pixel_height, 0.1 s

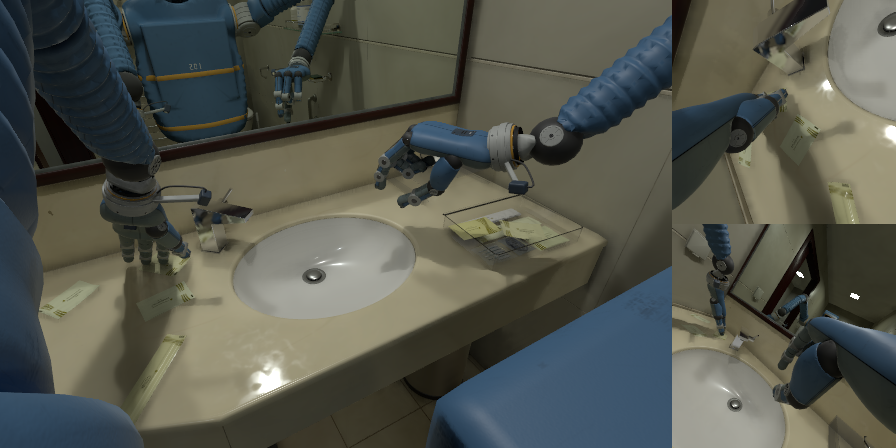R 118 377 724, -49 82 30, -69 -58 43, 18, tips 27 44 198, 37 105 200, 3 70 120, -19 64 106. L -417 513 557, -19 88 -44, 37 -35 -86, 46, tips 92 -165 118, 46 -229 154, 6 -246 162, -30 -231 155. Camera 557, -2 54 84, 100 4 0

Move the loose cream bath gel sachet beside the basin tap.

R394188180500500500501t500500500i498500500m499500500r500500500 L145295038494499499499t500500501i501500500m503501501r500501500
